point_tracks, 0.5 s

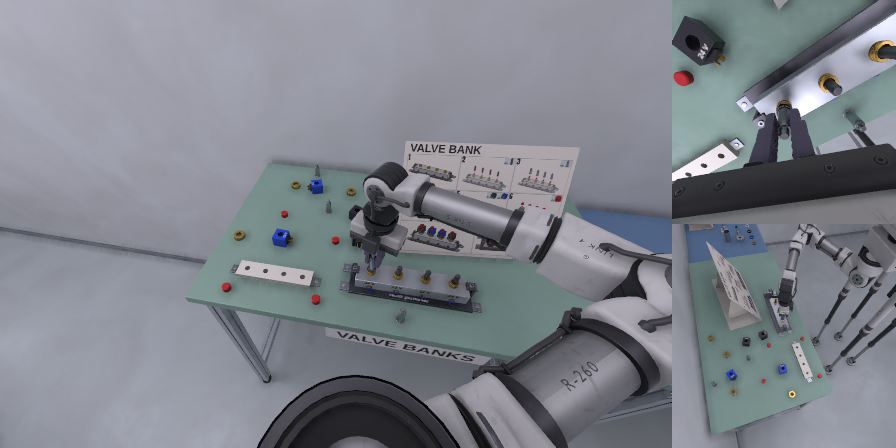R 89 85 645, 0 69 72, 86 37 -35, 15. Base. Camera 613, 0 -69 -72
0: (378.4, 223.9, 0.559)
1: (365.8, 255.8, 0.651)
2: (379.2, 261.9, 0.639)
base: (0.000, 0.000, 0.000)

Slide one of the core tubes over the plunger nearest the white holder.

0: (378.0, 225.9, 0.562)
1: (362.4, 255.8, 0.658)
2: (382.2, 264.8, 0.640)
